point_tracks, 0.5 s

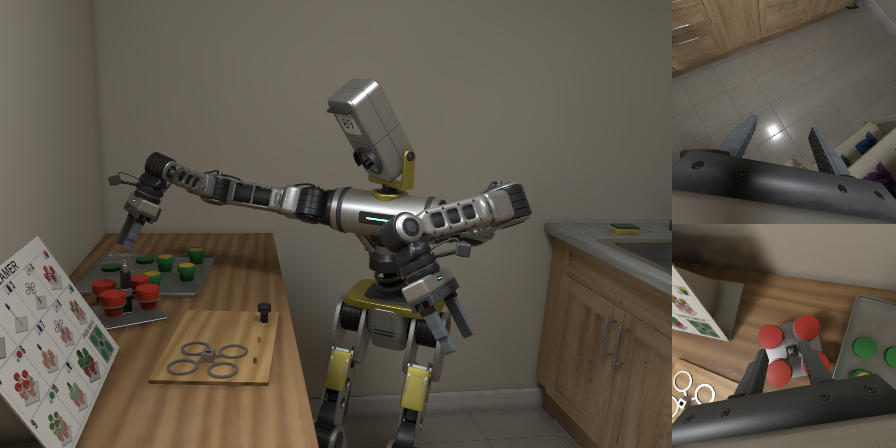R -523 47 1426, -42 91 -3, -54 -22 81, 45. L 212 199 1005, 46 88 -11, -55 18 -81, 72. Base. Camera 607, 4 -97 -24
0: (144.6, 198.0, 1.430)
1: (127.0, 245.3, 1.400)
2: (120.5, 238.7, 1.452)
10: (423.8, 275.6, 1.019)
11: (446.1, 346.3, 0.968)
12: (466.0, 328.3, 1.043)
base: (0.000, 0.000, 0.000)

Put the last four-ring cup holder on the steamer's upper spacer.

0: (170.5, 209.1, 1.346)
1: (149.2, 258.7, 1.324)
2: (147.6, 250.6, 1.382)
10: (423.9, 275.8, 1.019)
11: (446.2, 346.5, 0.968)
12: (466.2, 328.5, 1.043)
